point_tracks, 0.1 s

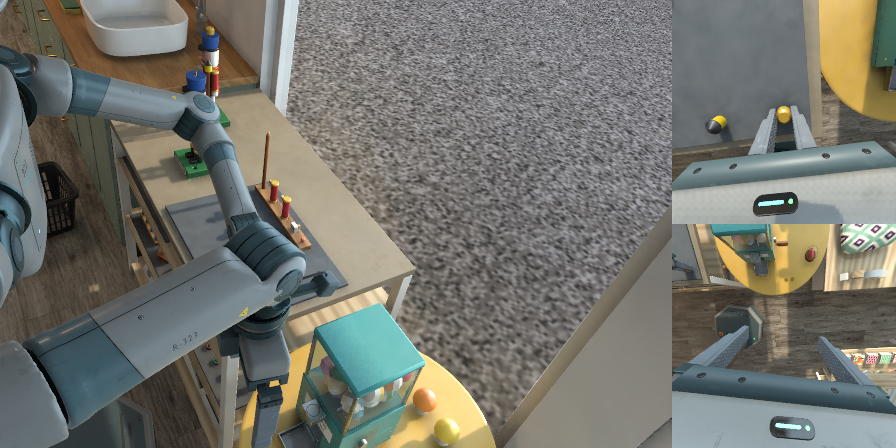R -117 229 749, -16 72 67, 33 68 -66, 128. L -247 202 1429, -16 72 67, 51 64 -57, 26. Base. Camera 1168, 16 -73 -67
0: (254.4, 340.0, 0.669)
1: (237.2, 346.4, 0.798)
2: (261.6, 442.7, 0.700)
10: (242.2, 270.0, 1.348)
11: (243.5, 307.3, 1.416)
12: (236.2, 294.5, 1.442)
base: (0.000, 0.000, 0.000)

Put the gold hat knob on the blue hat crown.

0: (254.2, 340.0, 0.669)
1: (237.2, 346.5, 0.798)
2: (261.5, 442.8, 0.700)
10: (242.0, 268.3, 1.346)
11: (241.3, 302.1, 1.420)
12: (238.2, 296.5, 1.432)
